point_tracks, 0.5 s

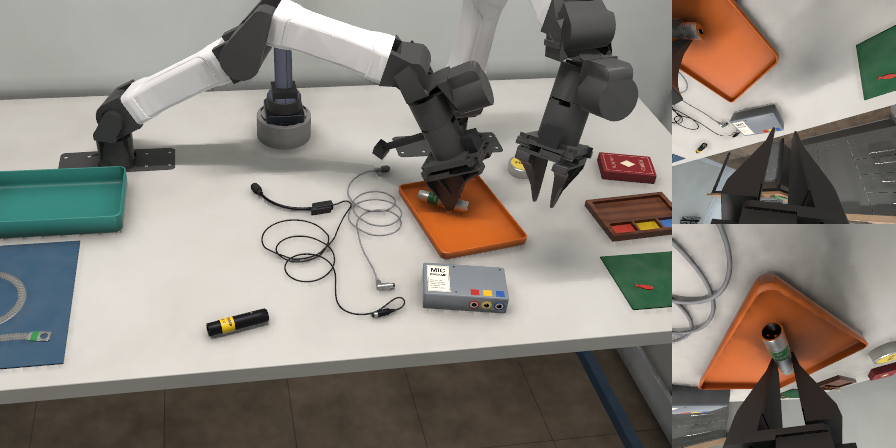R 189 -38 1365, 46 79 41, 40 -60 69, 19. L 305 -39 1197, -24 92 30, 83 36 -42, 24. Camera 819, 4 -79 -61
0: (418.8, 140.0, 1.316)
1: (445.5, 206.7, 1.352)
2: (452.6, 193.2, 1.379)
10: (571.7, 116.8, 1.160)
11: (558.8, 201.3, 1.187)
12: (530.5, 191.0, 1.206)

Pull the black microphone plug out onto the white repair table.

0: (418.9, 139.8, 1.316)
1: (443.7, 210.1, 1.345)
2: (454.5, 189.4, 1.386)
10: (571.6, 116.8, 1.160)
11: (558.7, 201.3, 1.187)
12: (530.7, 191.1, 1.206)
